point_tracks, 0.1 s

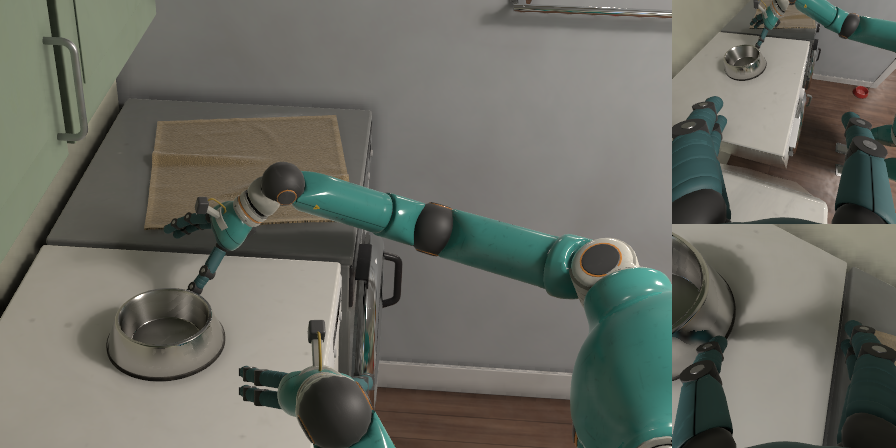R -264 64 1810, -76 56 35, -25 -74 63, 126, tips 0 -74 146, 12 74 147, -12 74 147. L -35 191 1276, -15 2 99, 99 0 15, 126, tips 0 75 145, 12 -74 147, -12 -74 147. Camera 1933, 1 -84 -54
0: (231.9, 221.3, 1.768)
1: (188.6, 293.1, 1.764)
2: (174.8, 228.7, 1.856)
3: (0.000, -0.074, 0.146)
4: (0.012, 0.074, 0.147)
5: (-0.012, 0.074, 0.147)
10: (319.1, 394.8, 1.157)
11: (365.5, 379.4, 1.286)
12: (245.9, 381.5, 1.265)
13: (0.000, 0.075, 0.145)
14: (0.012, -0.074, 0.147)
15: (-0.012, -0.074, 0.147)

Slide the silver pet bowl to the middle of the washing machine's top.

0: (225.2, 229.0, 1.750)
1: (182.7, 302.5, 1.744)
2: (166.3, 237.4, 1.834)
3: (0.000, -0.077, 0.144)
10: (318.8, 395.1, 1.157)
11: (365.3, 379.7, 1.286)
12: (245.6, 381.7, 1.265)
